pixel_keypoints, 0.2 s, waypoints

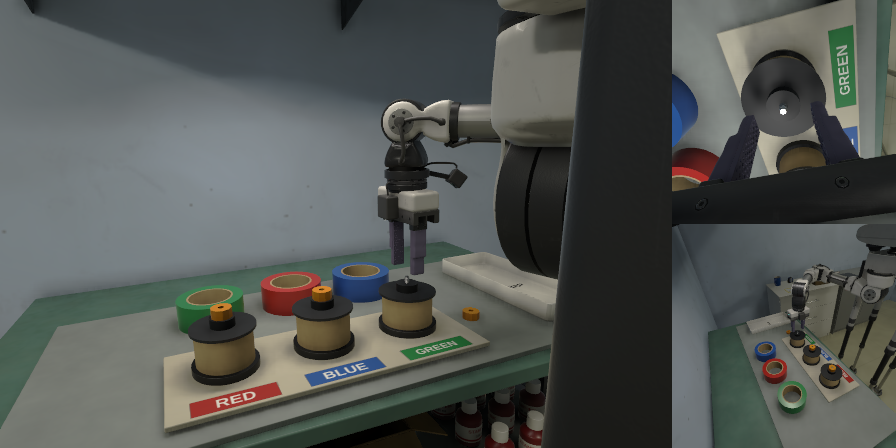R 116 62 693, 4 98 22, 38 18 -91, 50. Base. Camera 1140, -4 -98 -21

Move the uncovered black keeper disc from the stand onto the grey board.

R569457505 B500500500
